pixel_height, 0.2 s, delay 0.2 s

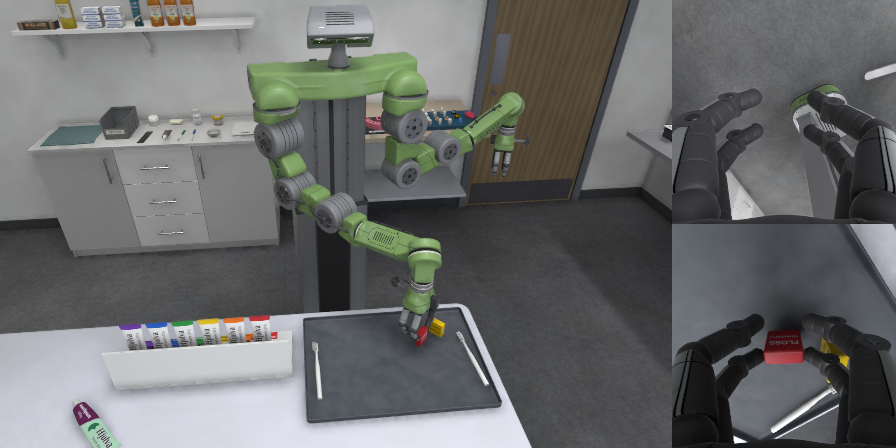R 210 956 932, 0 100 0, 63 0 78, 33, tips 19 -25 146, 18 24 146, -18 26 147, -18 -27 146. L 613 819 1620, 0 100 0, -26 0 -96, 40, tips 18 28 147, 18 -28 147, -18 -28 146, -18 28 147. Base. Camera 1005, -1 55 84, 100 1 0

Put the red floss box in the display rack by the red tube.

R416325055500500500503t500499501i500502501m500498499r500503500 L498168187500500500501t500500500i500500500m500500500r500500500 B500500500
